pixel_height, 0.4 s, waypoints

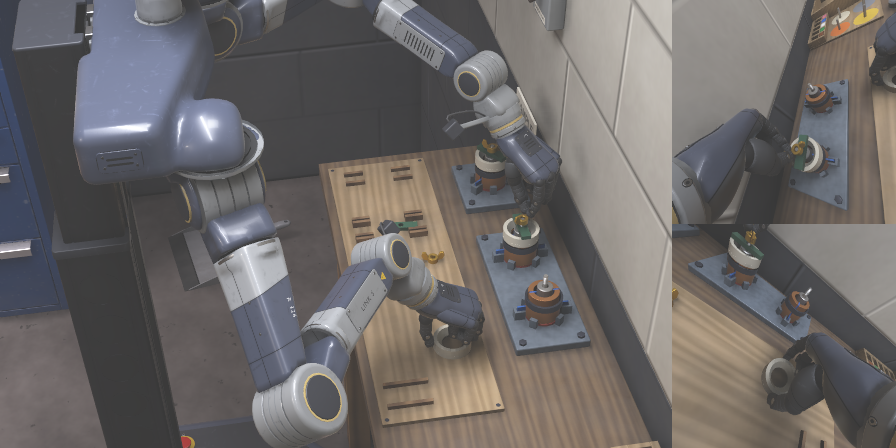R 126 1280 1233, -1 100 5, 99 0 14, 37, tips 15 11 124, 16 81 126, 6 44 65, -10 42 58, -21 41 52. L 266 1192 1435, 5 100 -2, -70 4 72, 0, tips 15 -41 124, 17 -53 125, 7 -45 64, -10 -43 57, -22 -42 52. Base. Camera 1299, -3 64 76, 100 5 0

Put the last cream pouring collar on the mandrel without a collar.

R451336018500500500485t500508500i500492500m500500500r500500500l501500500 L529210108499547500500t502491496i502510496m500500500r500500500l500500499 B500500500
